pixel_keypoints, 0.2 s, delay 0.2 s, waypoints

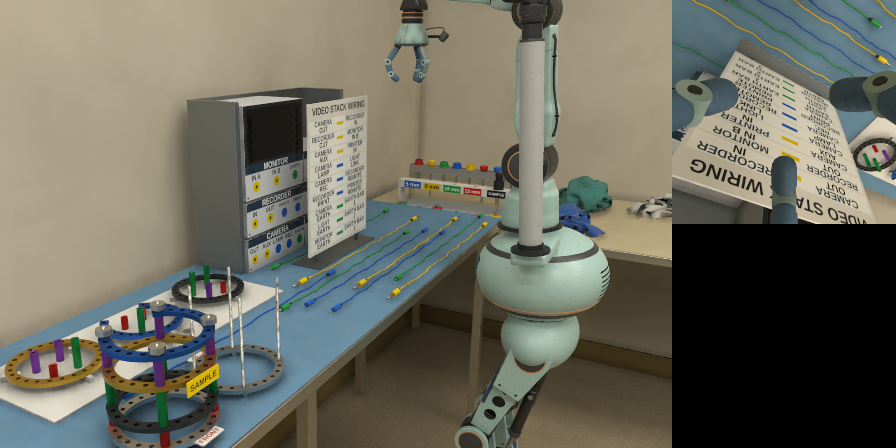R 209 -406 1759, 0 96 28, -49 25 -83, 61, tips 0 -38 141, 33 19 140, -33 19 140. Base. Camera 606, 0 -96 -28

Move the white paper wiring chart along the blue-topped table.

R562216494570281492557285506t500510494i492496495m508496495 B500500500
